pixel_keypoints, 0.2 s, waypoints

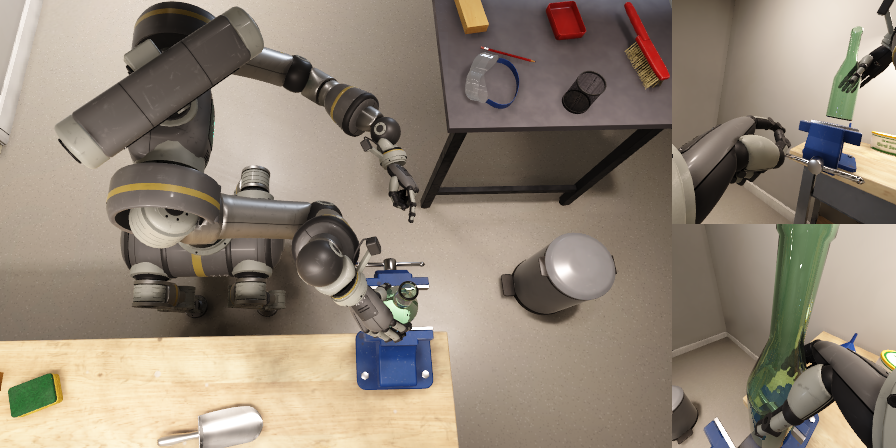R 111 153 839, 50 8 86, 39 87 -31, 65, tips 13 -3 105, 18 75 105, 3 75 105, -10 70 102, -23 71 92. L 136 -26 1080, -29 95 14, -77 -32 55, 0, tips 27 -66 79, 24 -92 102, 4 -33 53, -8 -31 49, -19 -31 46. Camera 1973, 0 -34 -94

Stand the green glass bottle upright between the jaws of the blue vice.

R538617507556583504574636510t501530500i499482499m501489499r500496500l500500500 L573408500t500500500i500499500m500500501r500500501l500500501
